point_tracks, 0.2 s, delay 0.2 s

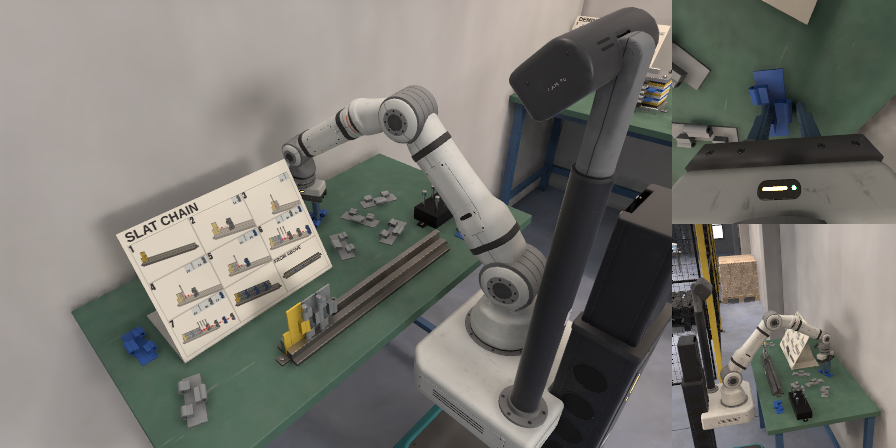R -78 -26 1356, 9 76 65, -94 -15 31, 36. Base. Camera 782, -6 -81 -58
0: (303.1, 181.2, 1.279)
1: (317.3, 215.7, 1.347)
2: (300.1, 213.0, 1.365)
base: (0.000, 0.000, 0.000)

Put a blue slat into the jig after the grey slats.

0: (303.4, 181.5, 1.280)
1: (312.1, 215.1, 1.354)
2: (305.9, 214.1, 1.360)
